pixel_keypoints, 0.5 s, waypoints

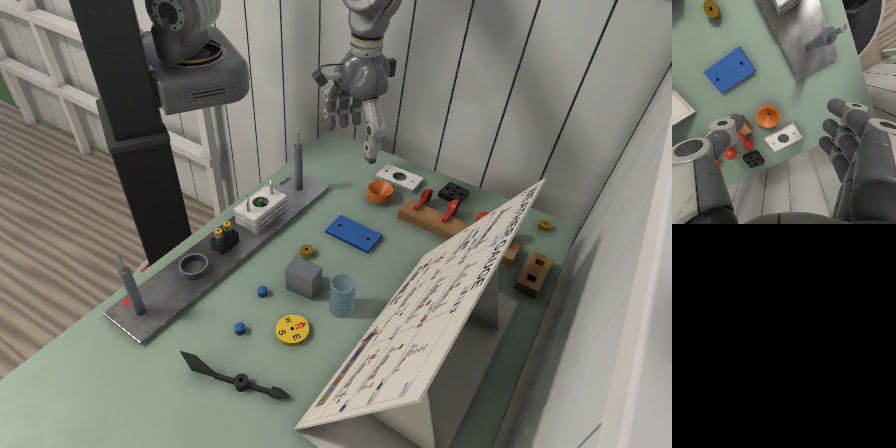R 43 -185 951, -6 73 69, -39 -65 65, 109, tips 0 -67 176, 30 65 178, 0 65 178, -30 65 179. Base. Camera 665, 4 -74 -68

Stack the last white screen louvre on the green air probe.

R573319603591407615539375576t500500500i500500500m500500500r500500500 B500500500
